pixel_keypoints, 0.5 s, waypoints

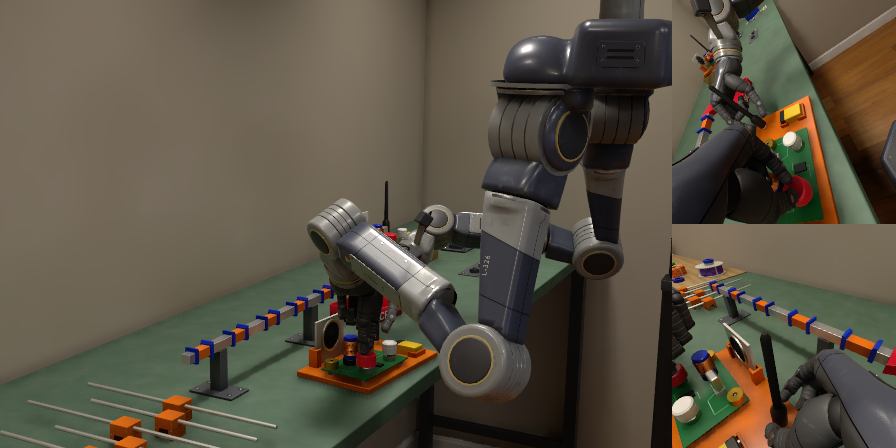R 67 179 1655, -4 88 -48, -100 -2 5, 14, tips 16 27 124, 15 67 125, 6 44 74, -10 40 66, -21 39 59. L 48 190 1480, -1 98 19, -30 18 -94, 0, tips 15 -38 124, 16 -59 125, 7 -44 74, -10 -41 66, -22 -39 60. Base. Camera 533, 1 -98 -19

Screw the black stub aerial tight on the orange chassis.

R537558500543650500529649500t499505500i500492500m500500500r500500500l500500500 L530579502526694498531684506t501508502i498487503m500500500r500500500l500500500 B500500500
